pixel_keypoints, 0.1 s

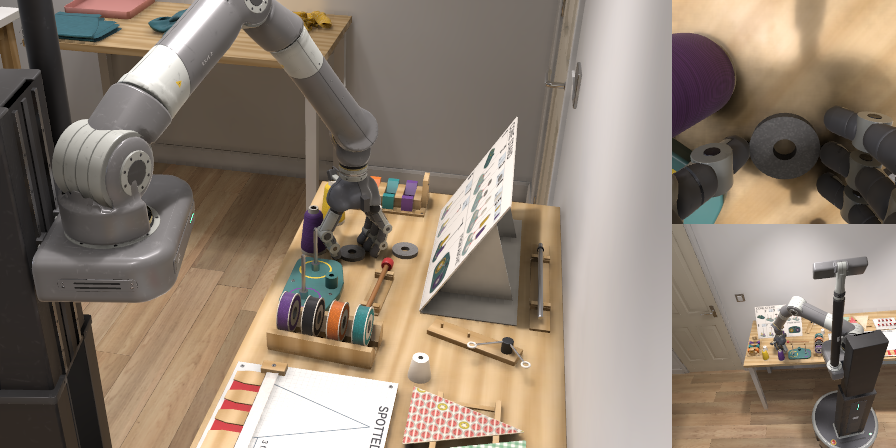R 35 49 1866, 0 86 51, 90 -22 38, 55, tips 0 -39 175, 30 39 178, 0 39 178, -30 40 178. Base. Camera 1010, 1 -86 -51

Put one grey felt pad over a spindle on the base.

R516463500503538502526529498t500505500i500497500m500496500r500496500 B500500500
